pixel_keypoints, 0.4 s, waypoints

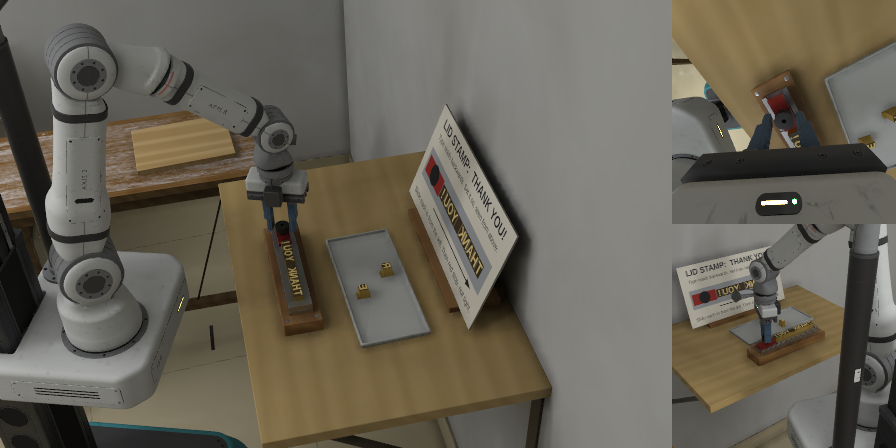R -106 -1 1818, 5 76 64, 98 8 -17, 34. Camera 1242, -5 -76 -64

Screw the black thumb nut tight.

R440425500435508490456489511
